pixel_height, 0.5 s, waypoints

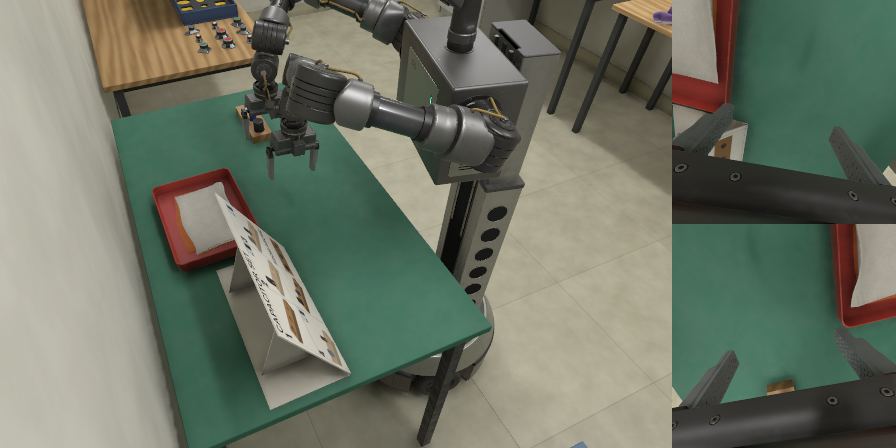R -204 860 1235, -8 100 -4, -89 -9 -44, 110. L -116 859 1053, -9 100 -3, 89 9 44, 110. Base. Camera 1032, 0 71 70, 100 0 0

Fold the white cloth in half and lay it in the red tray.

done
